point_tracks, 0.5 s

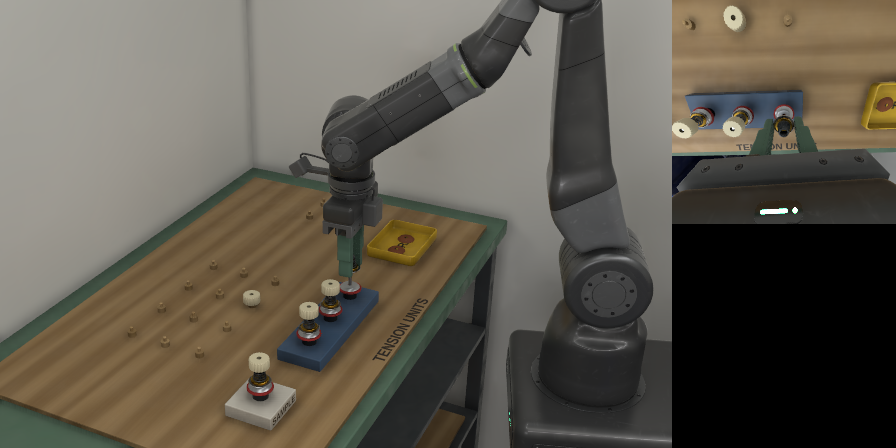R 22 60 1399, 0 89 45, 38 -42 82, 29. Camera 780, 0 -89 -46
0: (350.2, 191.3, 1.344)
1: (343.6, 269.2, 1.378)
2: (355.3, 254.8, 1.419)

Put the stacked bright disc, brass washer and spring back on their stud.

0: (349.8, 206.9, 1.357)
1: (344.2, 282.5, 1.394)
2: (353.8, 270.3, 1.428)
